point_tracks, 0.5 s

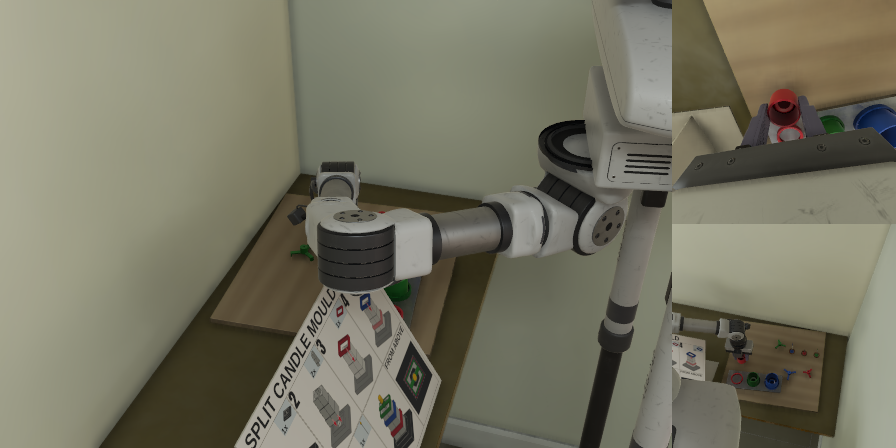R 11 115 1454, 3 82 57, 24 -56 80, 40. Base. Camera 988, -4 -82 -57
0: (339.3, 232.1, 1.386)
1: (337.3, 297.3, 1.430)
2: (345.0, 276.8, 1.477)
base: (0.000, 0.000, 0.000)

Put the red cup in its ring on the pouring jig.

0: (385.2, 240.1, 1.363)
1: (382.4, 305.2, 1.409)
2: (388.2, 285.8, 1.452)
